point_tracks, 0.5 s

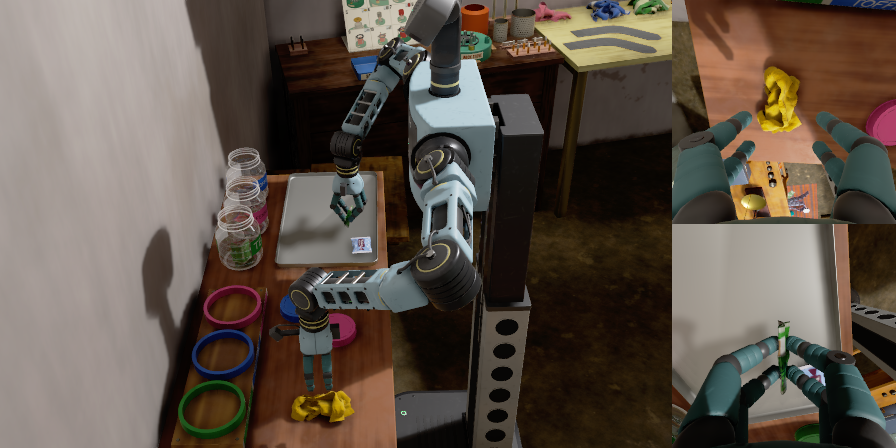R 38 -28 2105, 5 83 56, 96 12 -27, 2, tips 19 -10 130, 19 8 130, -19 9 130, -19 -11 130. L -35 305 1555, 6 81 58, -4 -58 81, 66, tips 19 41 131, 19 -41 131, -19 -41 131, -19 41 131. Base. Camera 1272, -6 -81 -59
0: (346.8, 176.4, 2.038)
1: (344.8, 212.5, 2.108)
2: (352.2, 213.4, 2.102)
3: (0.019, -0.010, 0.130)
4: (0.019, 0.008, 0.130)
5: (-0.019, 0.009, 0.130)
6: (-0.019, -0.011, 0.130)
10: (314.0, 327.0, 1.485)
11: (317.8, 354.0, 1.590)
12: (318.5, 384.5, 1.520)
13: (0.019, 0.041, 0.131)
14: (0.019, -0.041, 0.131)
15: (-0.019, -0.041, 0.131)
16: (-0.019, 0.041, 0.131)
base: (0.000, 0.000, 0.000)

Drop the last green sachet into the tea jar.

0: (305.4, 163.8, 1.986)
1: (302.7, 204.6, 2.039)
2: (309.6, 205.4, 2.034)
3: (0.019, -0.003, 0.128)
4: (0.019, -0.001, 0.126)
5: (-0.019, -0.001, 0.126)
6: (-0.019, -0.001, 0.126)
10: (313.8, 327.1, 1.485)
11: (317.7, 353.9, 1.590)
12: (318.4, 384.6, 1.519)
15: (-0.019, -0.042, 0.131)
